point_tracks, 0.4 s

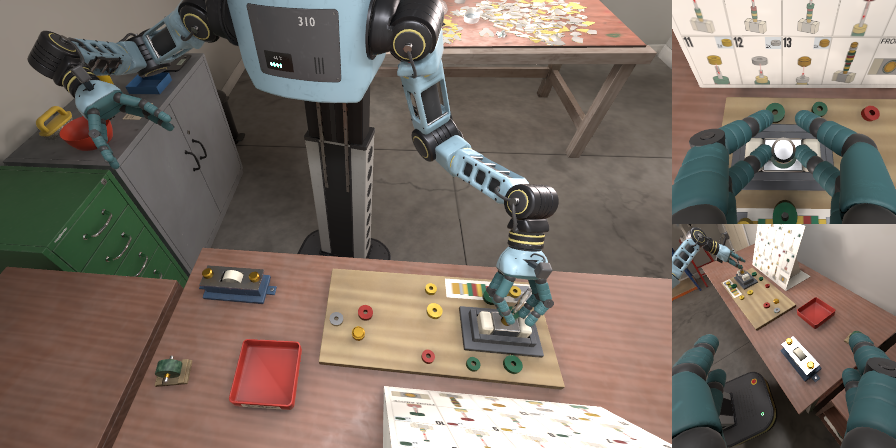R -392 -168 682, 70 71 7, -65 67 -36, 112, tips 19 -66 131, 19 66 131, -19 66 131, -19 -66 131. L 353 177 670, -4 99 16, -99 -5 11, 18, tips 19 17 131, 19 -17 131, -19 -19 131, -19 18 131. Base. Camera 775, -6 -64 -76
0: (92.8, 94.1, 0.673)
1: (165.2, 120.0, 0.706)
2: (108.7, 158.7, 0.659)
3: (0.019, -0.066, 0.131)
4: (0.019, 0.066, 0.131)
5: (-0.019, 0.066, 0.131)
6: (-0.019, -0.066, 0.131)
10: (522.9, 253.7, 0.651)
11: (505.1, 312.5, 0.672)
12: (525.6, 314.2, 0.668)
13: (0.019, 0.017, 0.131)
14: (0.019, -0.017, 0.131)
15: (-0.019, -0.019, 0.131)
16: (-0.019, 0.018, 0.131)
base: (0.000, 0.000, 0.000)

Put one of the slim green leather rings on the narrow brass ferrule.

0: (92.7, 94.1, 0.673)
1: (165.2, 120.1, 0.706)
2: (108.6, 158.8, 0.659)
10: (519.5, 258.4, 0.664)
11: (502.2, 316.0, 0.685)
12: (522.5, 317.6, 0.681)
15: (-0.019, -0.008, 0.128)
16: (-0.019, 0.008, 0.128)
